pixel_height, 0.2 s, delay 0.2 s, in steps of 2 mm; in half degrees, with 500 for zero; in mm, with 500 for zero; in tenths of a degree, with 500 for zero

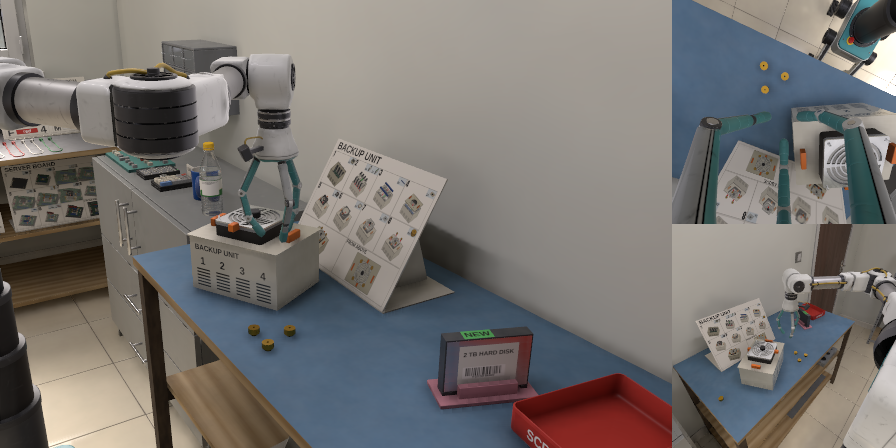R -110 452 1190, 0 100 0, -44 0 90, 46, tips 0 -29 200, 25 15 199, -26 15 199. Base. Camera 1463, 0 35 94, 100 -1 0

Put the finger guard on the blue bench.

R260202516500416500499t500501500i500500500m500500500 B500500500
